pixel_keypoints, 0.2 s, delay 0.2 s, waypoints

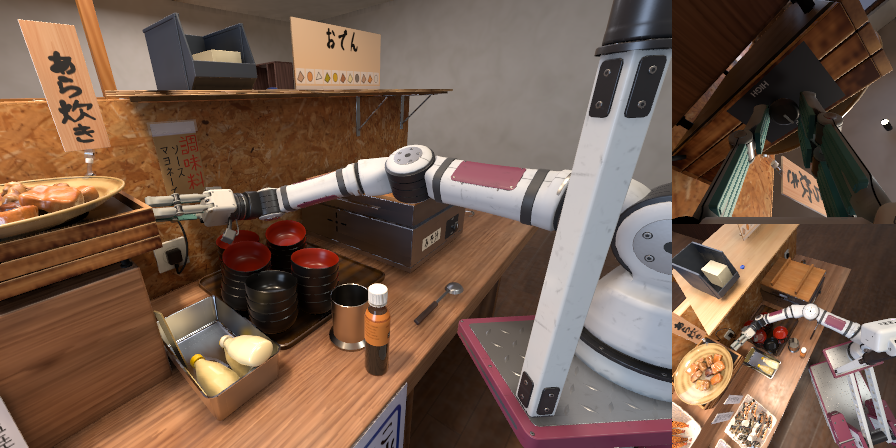R -354 -22 607, -77 11 -63, 53 -46 -72, 27. Camera 1219, -4 -93 -37

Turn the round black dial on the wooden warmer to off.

R381475497318493511322468481
